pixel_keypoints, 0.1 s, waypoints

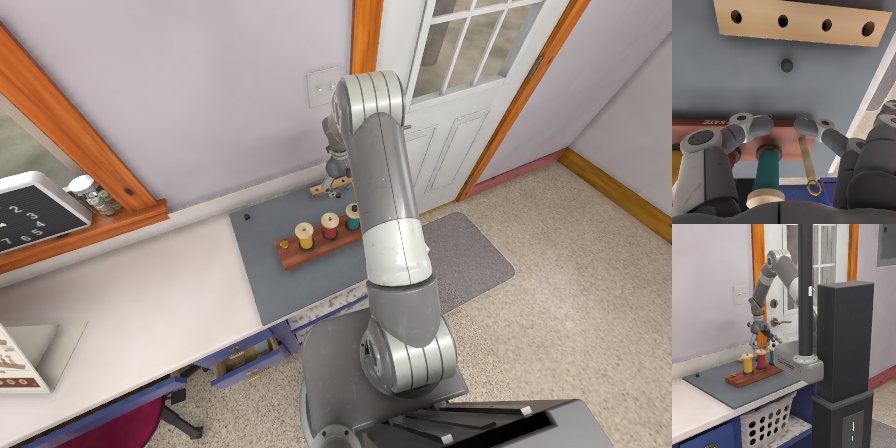R 28 -130 1029, 7 59 80, 90 -39 21, 25, tips 0 -25 157, 30 124 158, 0 23 160, -30 124 157. Base. Head -15 56. Camera 1662, 0 -57 -83

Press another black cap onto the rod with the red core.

R501417546500451547507447542t500500500i500501499m500500500r500500500 B500500500 E501500
